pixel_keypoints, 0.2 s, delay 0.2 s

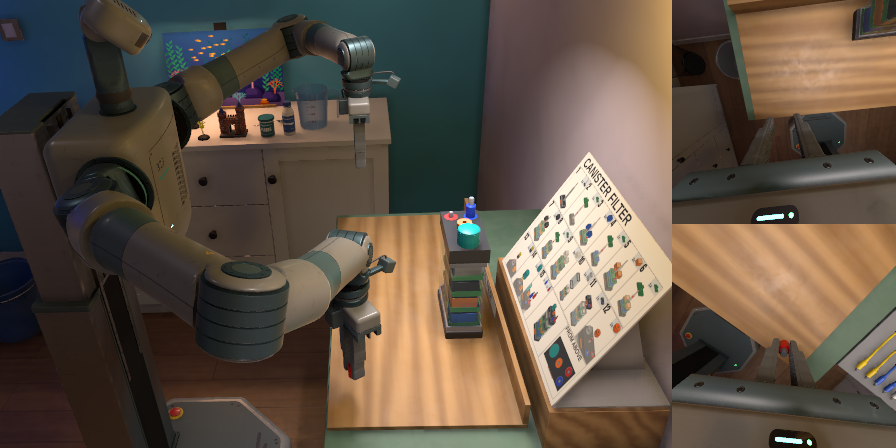R 33 266 1173, 6 85 52, 48 44 -76, 19. L 59 -159 1541, 6 85 52, 1 52 -85, 37. Base. Camera 1720, -5 -85 -52

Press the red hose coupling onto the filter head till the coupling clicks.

R542551517539622513548635519 L521333501 B500500500
